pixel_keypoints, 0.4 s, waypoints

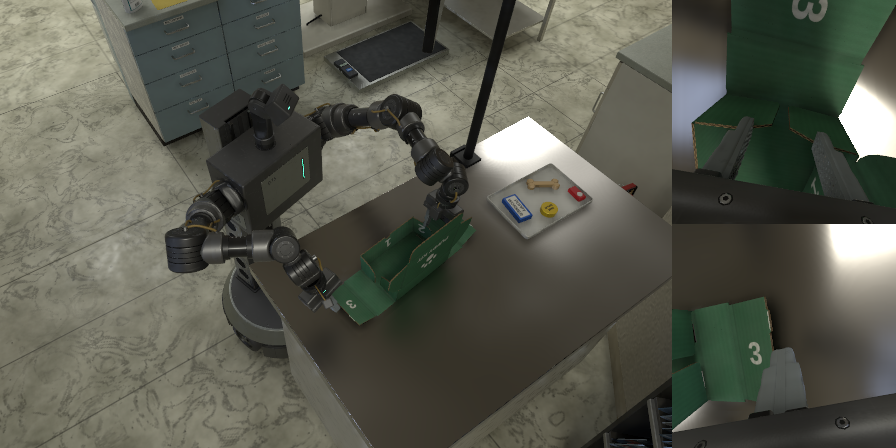R -4 231 1519, 41 58 71, -68 71 -20, 0. L 305 17 1670, -13 68 72, 65 61 -46, 58. Base. Camera 1423, -1 -60 -80

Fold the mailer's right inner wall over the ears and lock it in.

R481591500501620500496627500 L608470506608524505587498508 B500500500
